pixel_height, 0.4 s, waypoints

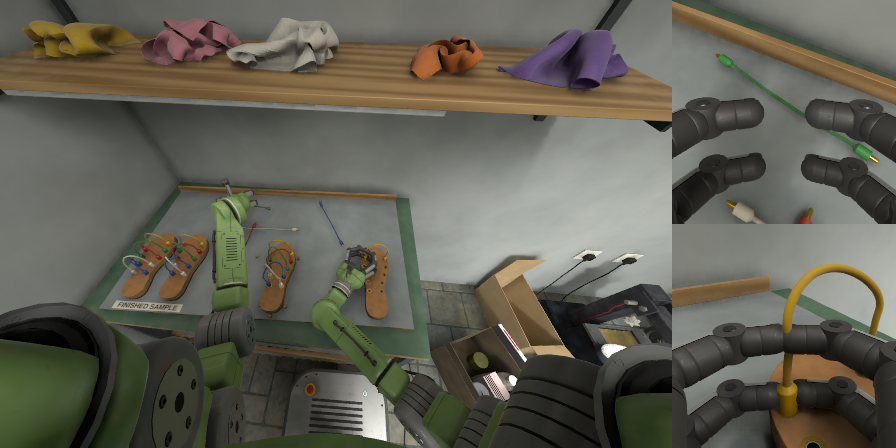R 109 664 408, 55 3 84, 84 0 -55, 0, tips 19 -4 129, 18 5 129, -18 11 129, -18 -9 127. L -366 606 597, -30 57 76, 93 0 36, 21, tips 19 18 131, 18 -19 130, -18 -18 130, -18 19 130. Base. Camera 728, 0 78 62, 100 0 0

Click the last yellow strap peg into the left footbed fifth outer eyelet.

R367251058500499500500t500520482i500469470m500467472r500530476 L238199122501500500501i500500500m500500500r500500500 B500500500
